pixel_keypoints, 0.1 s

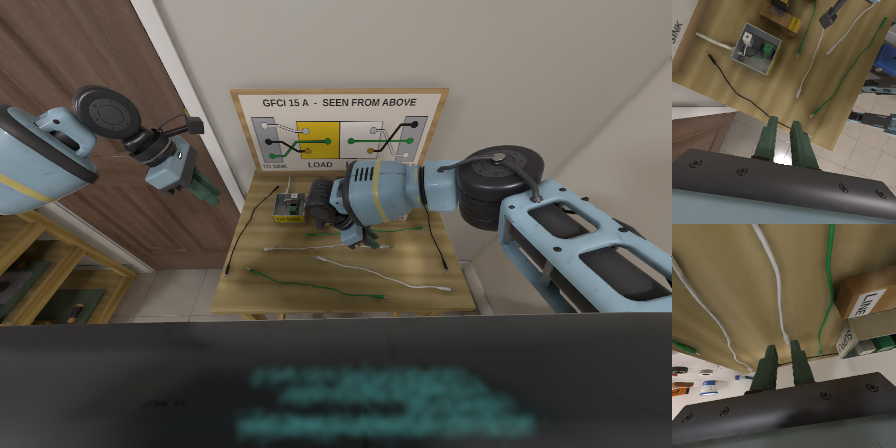R 104 46 617, 64 47 61, 0 -79 62, 19. L -277 -64 506, 34 51 79, 23 77 -59, 18. Base. Head -1 52. Camera 557, 0 -61 -79

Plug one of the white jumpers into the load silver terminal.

R518494516544533513543517513 L327397500 B500500500
